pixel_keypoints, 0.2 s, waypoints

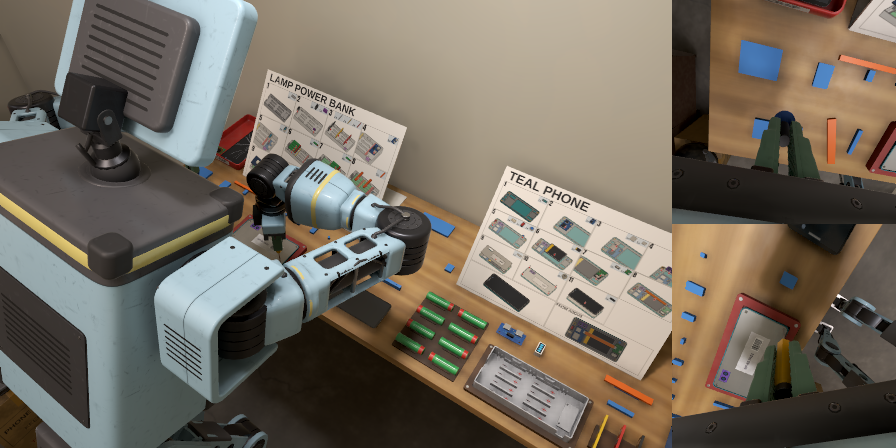R -133 41 1277, 0 66 75, 7 75 -66, 13. L -377 -148 1462, 1 67 74, 81 43 -40, 10. Base. Camera 1075, -1 -67 -75

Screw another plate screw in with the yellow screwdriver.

R437473501441522497441532504 L347361500360417501354412499 B500500500
